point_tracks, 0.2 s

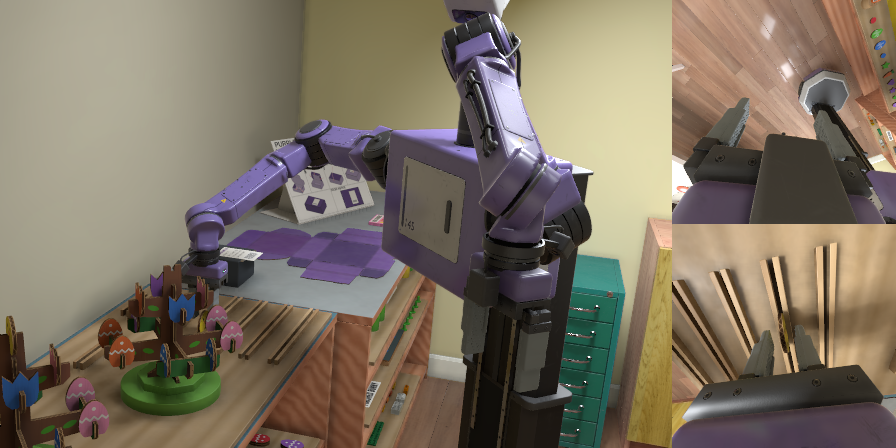R -298 201 1864, -5 96 27, -96 -12 24, 32. L 193 162 979, -6 96 27, -44 -27 86, 94. Base. Camera 1560, 6 -96 -27
0: (203.2, 261.5, 1.831)
1: (213.3, 313.7, 1.858)
2: (192.1, 310.3, 1.870)
10: (509.7, 263.8, 0.946)
11: (470.0, 340.9, 1.028)
12: (528.6, 380.7, 0.930)
base: (0.000, 0.000, 0.000)

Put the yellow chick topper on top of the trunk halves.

0: (203.6, 261.7, 1.831)
1: (207.1, 312.9, 1.861)
2: (198.9, 311.6, 1.866)
10: (510.0, 263.8, 0.946)
11: (470.2, 340.9, 1.028)
12: (528.9, 380.8, 0.930)
